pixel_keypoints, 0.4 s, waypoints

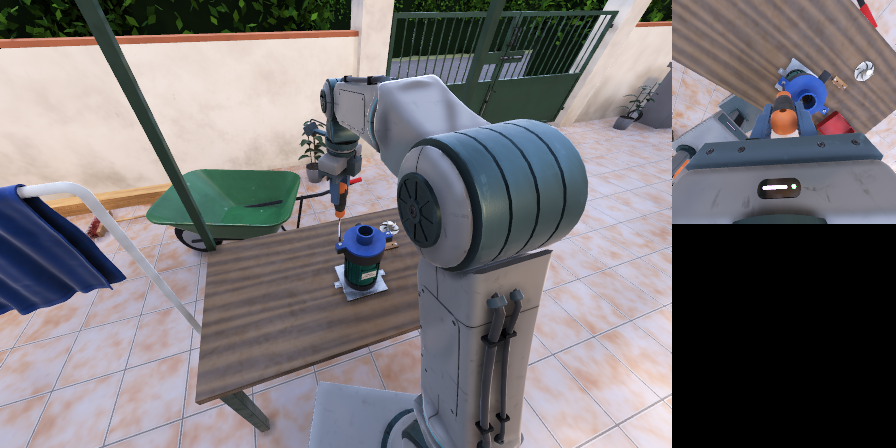R 9 -73 610, -2 71 70, 54 -59 60, 31. Base. Head 7 42. Camera 751, 0 -74 -67

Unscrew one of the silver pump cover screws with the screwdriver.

R504398517499468519507455510 B500500500 E499500
